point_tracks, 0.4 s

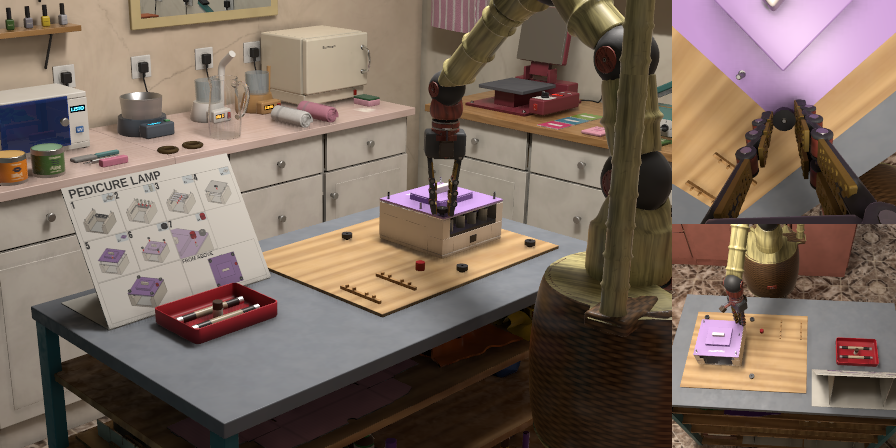R 248 -44 2373, -1 95 32, 100 0 1, 25. Base. Camera 844, 0 -95 -31
0: (443.3, 154.5, 2.335)
1: (431.7, 204.3, 2.373)
2: (450.9, 204.3, 2.373)
base: (0.000, 0.000, 0.000)

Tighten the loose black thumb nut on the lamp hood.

0: (443.3, 154.4, 2.335)
1: (433.0, 203.8, 2.376)
2: (449.8, 204.7, 2.370)
